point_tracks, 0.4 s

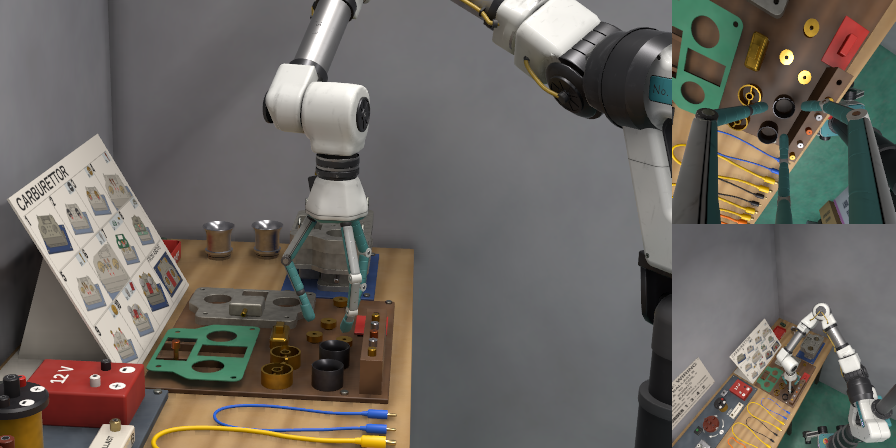R -1 128 1583, -2 96 28, 99 5 -12, 59, tips 0 -35 200, 32 18 200, -32 18 200. Base. Camera 644, 2 -96 -28
0: (335.4, 232.7, 1.549)
1: (306.5, 312.1, 1.588)
2: (361.8, 315.6, 1.578)
3: (0.000, -0.035, 0.200)
4: (0.032, 0.018, 0.200)
5: (-0.032, 0.018, 0.200)
base: (0.000, 0.000, 0.000)

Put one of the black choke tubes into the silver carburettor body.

0: (336.1, 247.2, 1.555)
1: (313.1, 326.5, 1.592)
2: (355.3, 329.2, 1.586)
3: (0.000, -0.034, 0.199)
4: (0.029, 0.016, 0.199)
5: (-0.029, 0.016, 0.199)
